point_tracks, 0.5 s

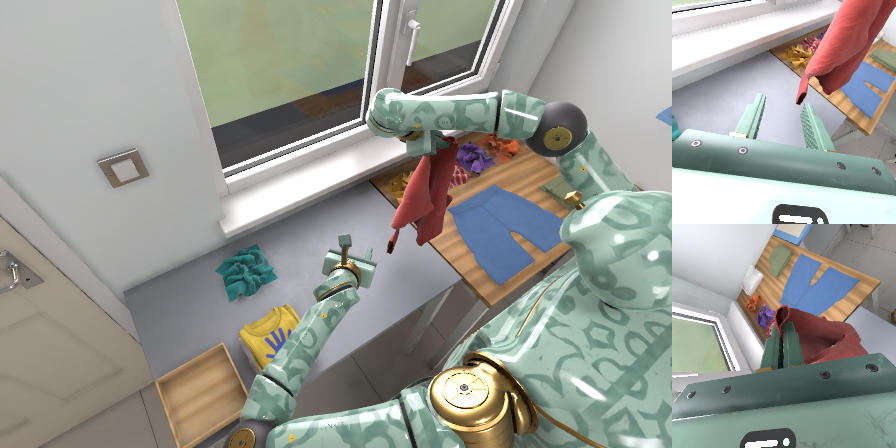R 251 -192 848, 71 11 69, 1 99 -16, 3. L 54 62 889, 25 -37 89, 95 28 -15, 46. Base. Camera 1049, 5 -61 -79
0: (413.0, 125.8, 0.765)
1: (441.5, 136.5, 0.850)
2: (442.1, 145.7, 0.846)
10: (346.0, 272.4, 0.782)
11: (370.0, 252.3, 0.884)
12: (344.3, 244.5, 0.894)
base: (0.000, 0.000, 0.000)

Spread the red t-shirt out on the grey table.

0: (413.0, 126.0, 0.765)
1: (441.7, 136.8, 0.850)
2: (442.2, 145.0, 0.846)
10: (345.9, 272.3, 0.782)
11: (369.9, 252.3, 0.884)
12: (344.3, 244.4, 0.894)
